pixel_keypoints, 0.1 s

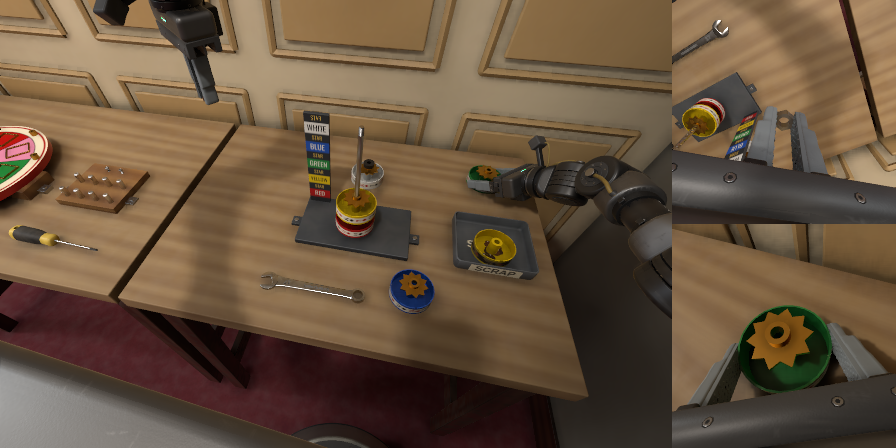R 389 -119 816, -39 -19 90, 88 -37 31, 83. L -207 -211 502, 0 64 77, -62 -60 50, 16. Base. Head 15 50. Camera 568, 0 -64 -77

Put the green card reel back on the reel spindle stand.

R692433495635437496662419494 L343171500368299492374306508 B500500500
